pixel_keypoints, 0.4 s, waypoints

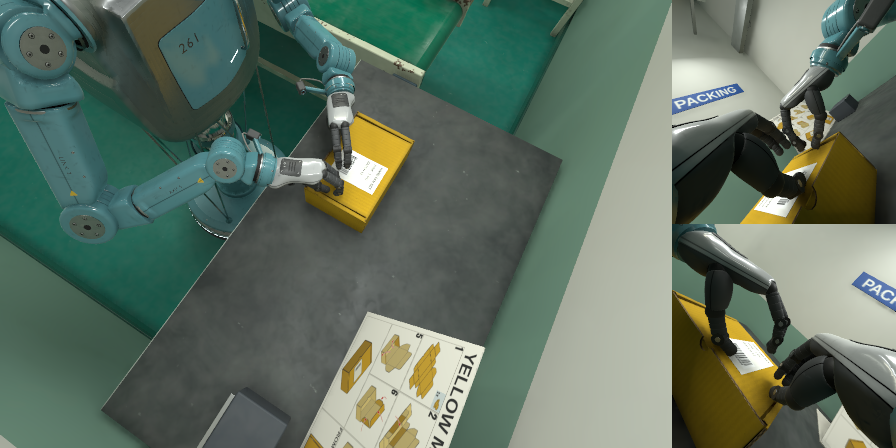R -13 -78 749, 50 33 80, 86 -9 -50, 11, tips 15 35 124, 21 61 125, 4 60 125. L 9 -142 761, 6 90 43, -11 -42 90, 41, tips 18 -18 123, 21 -74 125, 4 -74 126. Base. Camera 1581, 4 -33 -94

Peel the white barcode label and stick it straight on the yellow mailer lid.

R460397459485441468500436463t499494501i500499500m500500500 L513278456511365468516376458t499502502i500500500m500500500
